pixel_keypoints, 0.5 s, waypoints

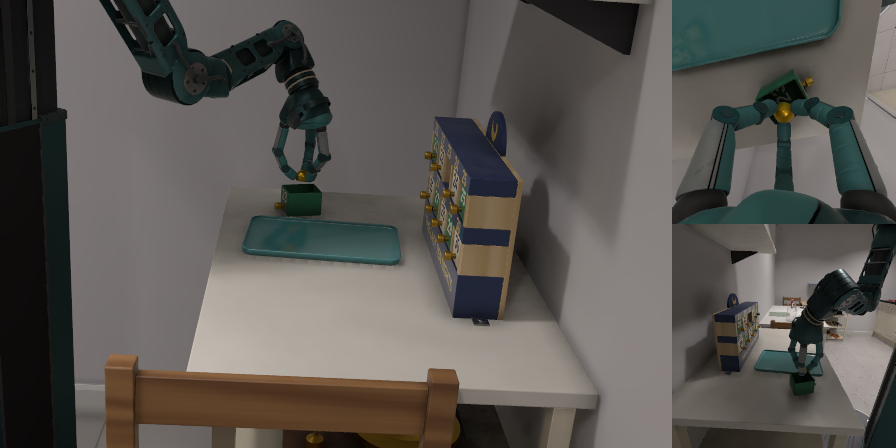R -63 -98 1694, -7 93 35, -74 -28 61, 21, tips 0 -19 152, 16 9 152, -17 10 152. Base. Camera 583, 7 -93 -35

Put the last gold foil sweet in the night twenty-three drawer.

R470328501471423504461418498t500504498i496497498m504497498 B500500500
